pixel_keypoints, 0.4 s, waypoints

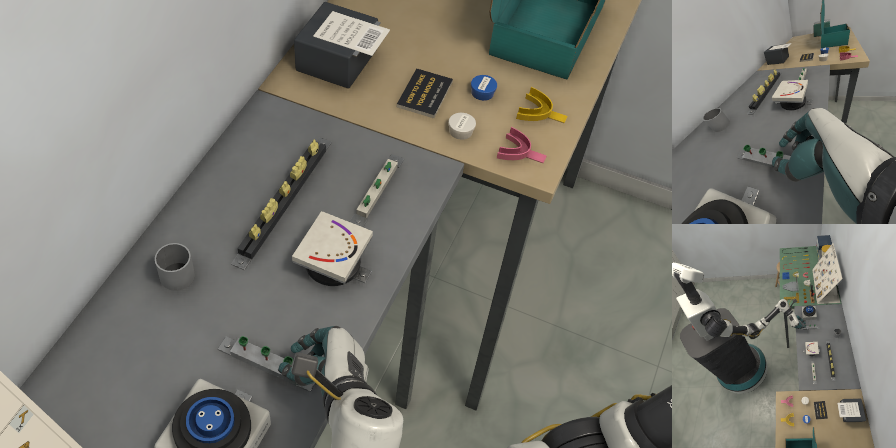R -57 178 1171, -66 14 73, 45 -71 54, 9, tips 15 30 125, 15 63 126, 6 44 75, -10 40 66, -22 39 59. Base. Camera 1087, 0 -61 -79

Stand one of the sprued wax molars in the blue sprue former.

R515698510450717508461687510t501500500i500500500m500499500r500500500l500500500 B500500500
